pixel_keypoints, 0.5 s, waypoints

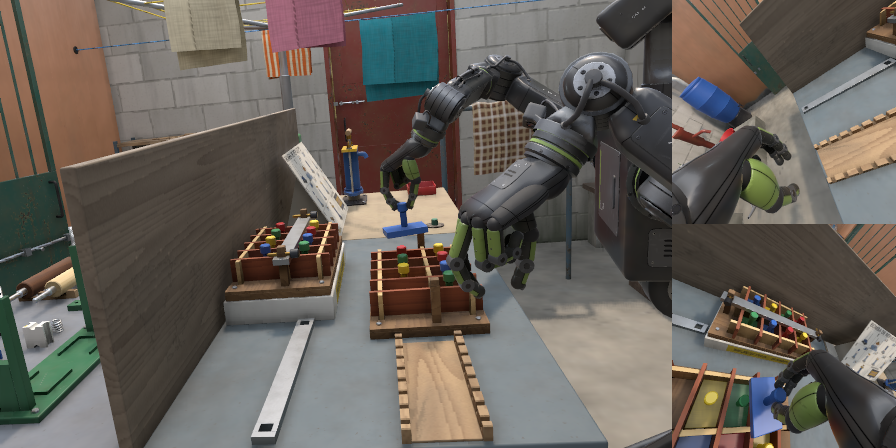R 140 -44 1154, 12 97 20, -87 1 49, 14, tips 15 30 124, 24 61 125, 7 59 125, -10 42 56, -22 41 51. L 180 63 611, 10 97 24, 99 -12 8, 33, tips 15 -23 125, 23 -71 126, 7 -71 125, -10 -40 66, -22 -39 59. Base. Camera 436, -9 -97 -24

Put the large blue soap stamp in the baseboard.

R558409388569503389559504386t503511497i499493498m500496498r500500500l500500500 L655425500683578501633587500t500500500i500500500m500500500r500500500l501499499 B501500500
